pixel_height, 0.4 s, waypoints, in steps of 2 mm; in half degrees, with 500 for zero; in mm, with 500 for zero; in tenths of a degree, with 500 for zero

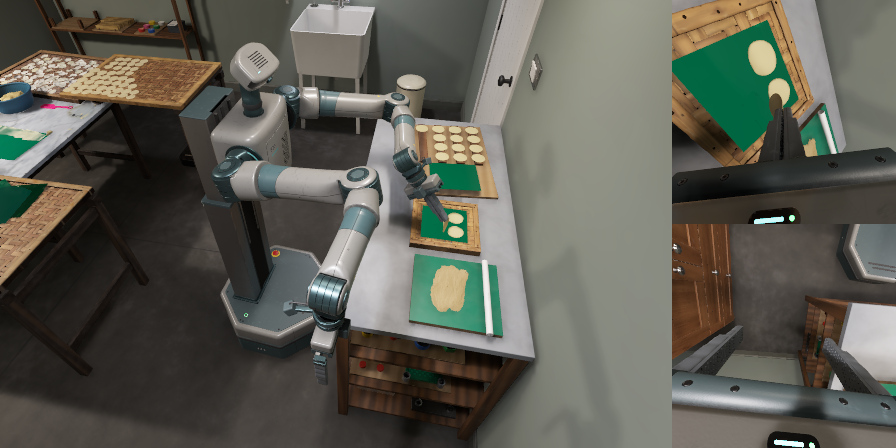R -26 922 438, 0 100 0, 26 0 96, 128. L 373 1020 997, 57 75 -33, 64 -66 -38, 2. Base. Camera 1971, -1 72 69, 100 1 0

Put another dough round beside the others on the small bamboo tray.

R330352524500500500500 L429220456500501500502 B500500501
